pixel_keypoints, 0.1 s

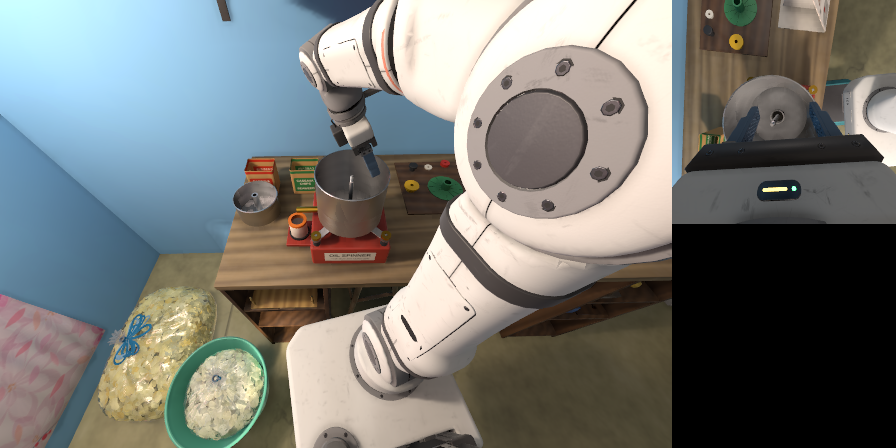R 74 -147 551, 39 48 79, 23 78 -58, 72. Base. Camera 689, 0 -60 -80

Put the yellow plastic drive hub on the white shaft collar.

R534333563543378549555414554
